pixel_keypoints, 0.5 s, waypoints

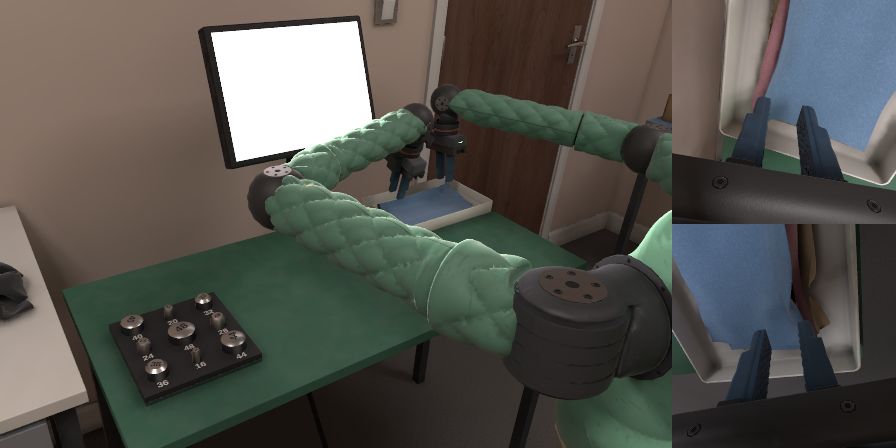R 304 -134 1635, 4 93 37, -55 -29 78, 24. L 161 -87 1541, -15 77 62, 53 59 -61, 24. Base. Camera 727, 4 -88 -48

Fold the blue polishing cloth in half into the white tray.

R626356459629426461613414471 L579376470579448459563431472 B499500500
